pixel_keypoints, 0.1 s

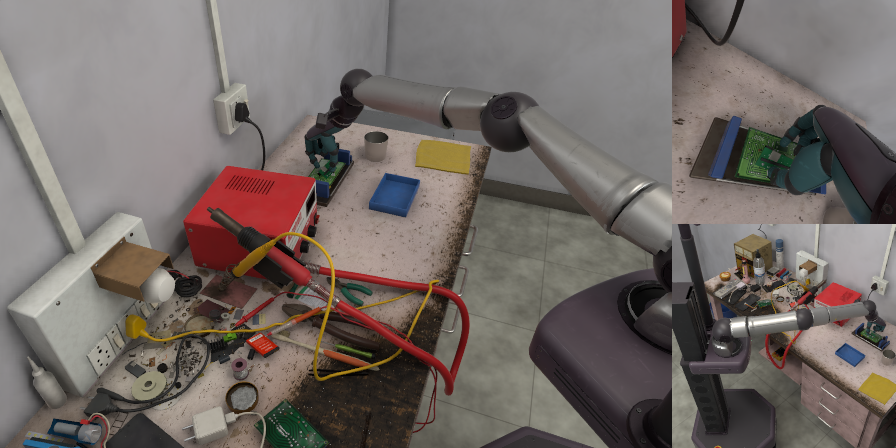R -29 -144 1227, 12 81 58, -80 -27 53, 18, tips 15 24 125, 15 70 125, 7 43 74, -10 40 66, -21 39 60. Camera 721, -1 -77 -64

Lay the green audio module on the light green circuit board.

R480342500491412501481408498t500500500i500500500m500500500r500500500l501500499
